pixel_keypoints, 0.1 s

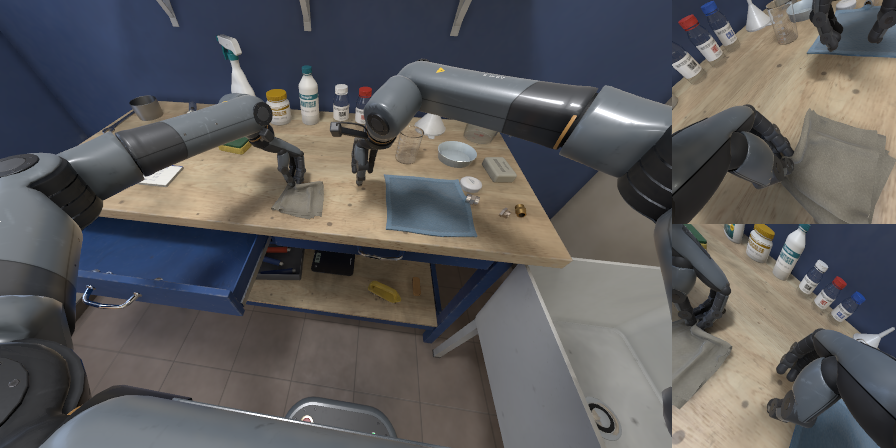R 58 -125 616, -8 71 70, 0 -70 72, 35, tips 17 21 123, 26 72 125, 6 72 125, -15 72 121. L -121 -118 695, 5 86 51, -68 40 -61, 0, tips 17 -43 122, 24 -58 125, 6 -57 124, -13 -52 121. Camera 626, 0 -65 -76

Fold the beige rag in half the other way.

R532353493525433494523416494t500501500i500499500m500499500r500500500 L450369488452437487460432495t501493498i499508497m500502499r500500500
